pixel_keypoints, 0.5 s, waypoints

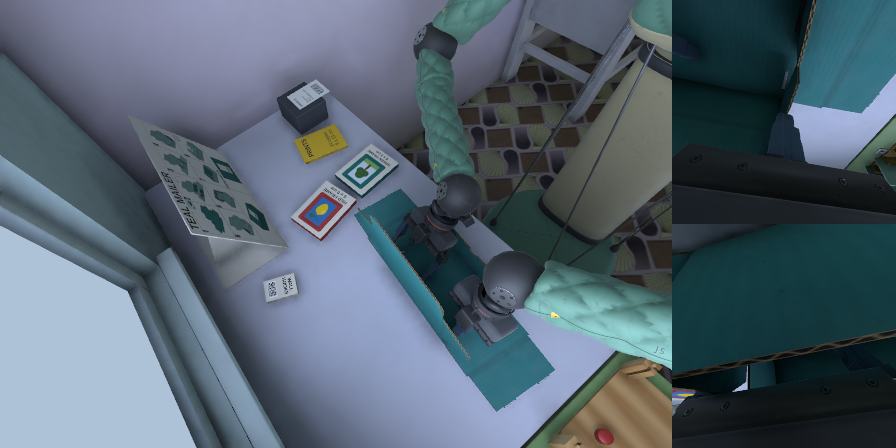R 184 78 878, -32 66 68, 49 73 -48, 110. L 248 209 713, -12 59 80, 48 73 -48, 0. Base. Camera 839, -12 -48 -87

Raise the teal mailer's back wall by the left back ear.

R599501511558518512590582509 L651618519627661517620648517 B500500500
